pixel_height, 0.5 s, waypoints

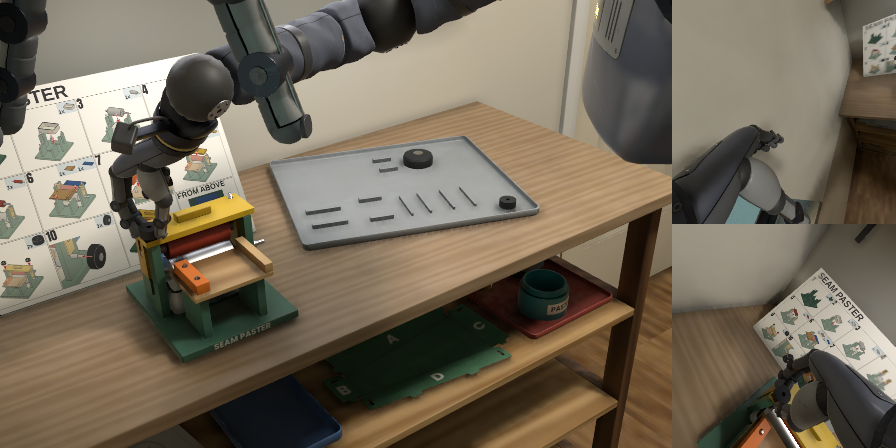R -255 470 857, 0 100 -1, -84 0 54, 17, tips 10 31 124, 25 61 124, 6 65 125, -10 40 59, -21 40 54. L -82 105 285, 0 100 0, 99 0 -12, 96, tips 15 12 123, 21 -106 124, 4 -106 125, -13 -107 122, -28 -104 102. Base. Camera 619, -2 48 88, 100 4 0

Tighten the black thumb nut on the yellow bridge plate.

R146227149500526500484t513536482i497486495m499480491r499502498l500501498 L136110514 B500500500
